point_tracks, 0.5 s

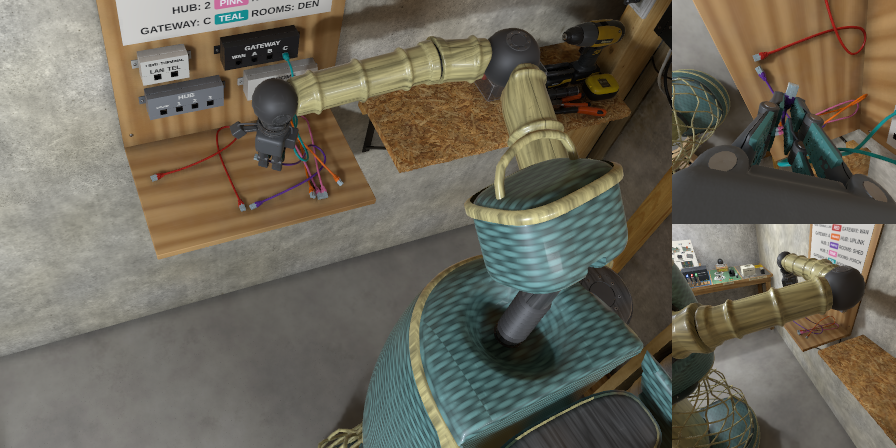R -139 -142 1540, -11 37 92, 22 -89 39, 12. Base. Camera 2260, 12 -56 -82
0: (272.3, 130.1, 1.429)
1: (268.9, 163.6, 1.534)
2: (272.7, 151.1, 1.546)
base: (0.000, 0.000, 0.000)

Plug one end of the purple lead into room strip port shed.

0: (305.6, 133.9, 1.359)
1: (297.5, 162.9, 1.468)
2: (301.9, 155.2, 1.475)
